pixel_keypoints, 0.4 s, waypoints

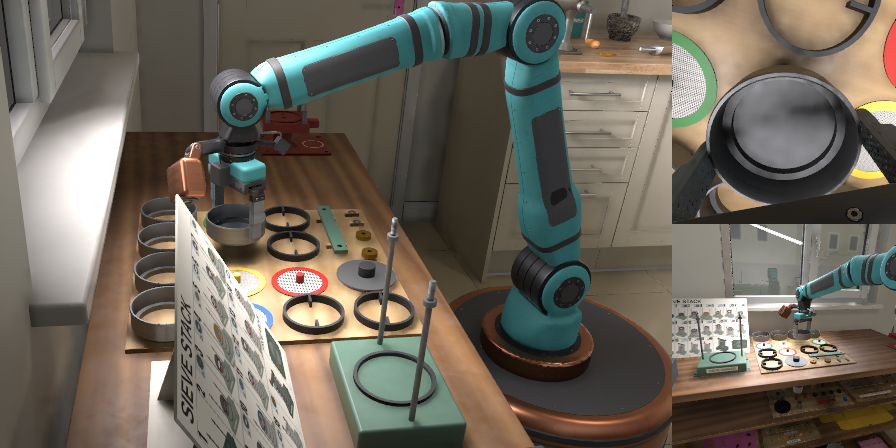R -180 -9 1282, -7 89 44, 66 37 -65, 105. Camera 647, 7 -89 -44

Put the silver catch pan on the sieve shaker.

R402392494383469493419504497
